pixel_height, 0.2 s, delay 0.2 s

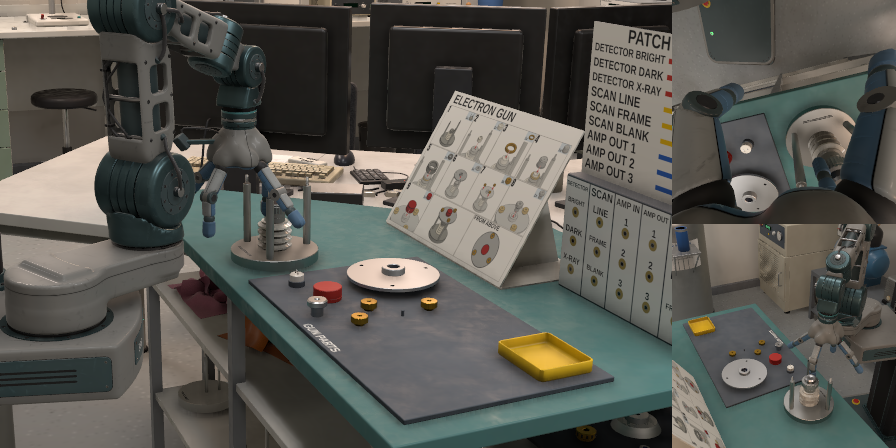R -156 519 1747, 0 100 0, 56 0 83, 136, tips 0 -80 157, 124 0 138, 0 76 158, -124 0 138. Base. Camera 625, 0 29 96, 100 -2 0

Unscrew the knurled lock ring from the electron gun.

R254216106500500500508t500500500i500500500m500508498r500500500 B500500500
